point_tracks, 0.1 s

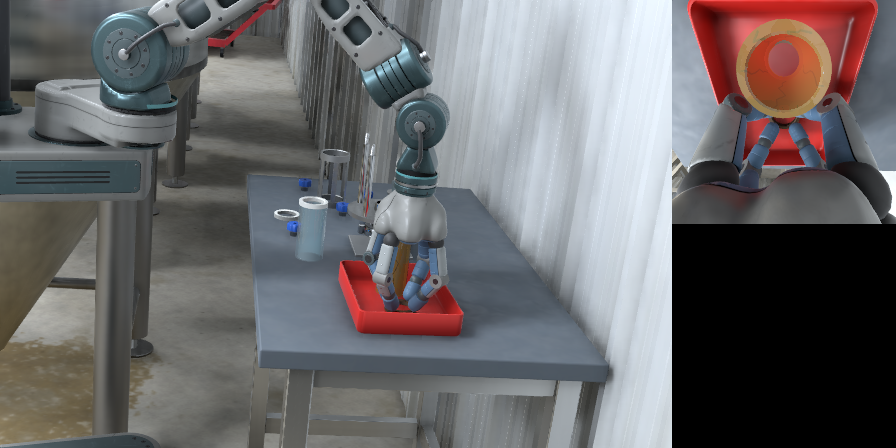R 96 104 1479, -9 95 31, 80 26 -55, 27, tips 0 -23 157, 23 0 157, 0 23 157, -23 0 158. Camera 577, 10 -95 -31
0: (410.3, 216.3, 1.441)
1: (387.4, 289.3, 1.491)
2: (414.1, 298.9, 1.466)
3: (0.000, -0.023, 0.157)
4: (0.023, 0.000, 0.157)
5: (0.000, 0.023, 0.157)
6: (-0.023, 0.000, 0.158)

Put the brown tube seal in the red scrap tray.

0: (410.2, 216.2, 1.441)
1: (386.5, 289.0, 1.492)
2: (414.8, 299.1, 1.465)
3: (0.000, -0.027, 0.157)
4: (0.026, 0.000, 0.157)
5: (0.000, 0.026, 0.157)
6: (-0.025, 0.000, 0.157)
